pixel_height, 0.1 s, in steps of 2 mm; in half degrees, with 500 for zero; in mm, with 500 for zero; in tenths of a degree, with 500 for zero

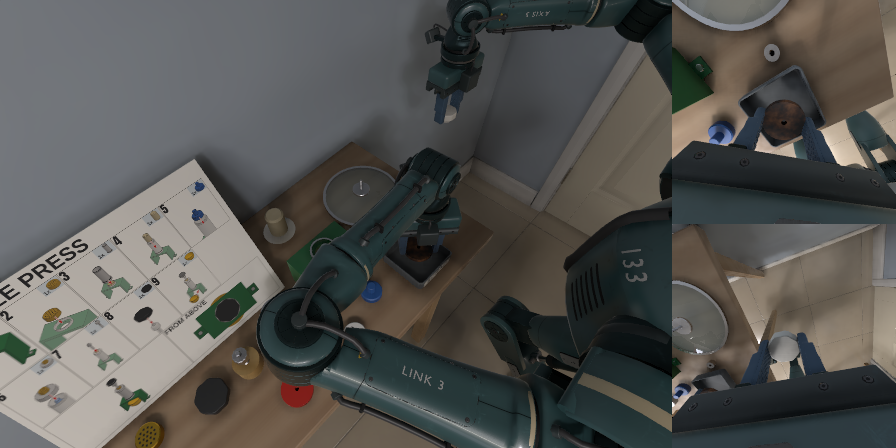R 201 529 648, 0 100 0, 77 0 64, 37. L 112 613 362, 1 100 0, 100 -1 2, 51. Base. Camera 1446, -6 82 57, 100 8 0

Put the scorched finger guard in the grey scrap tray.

R446111458500500500464 L416251406500500500490 B500500500
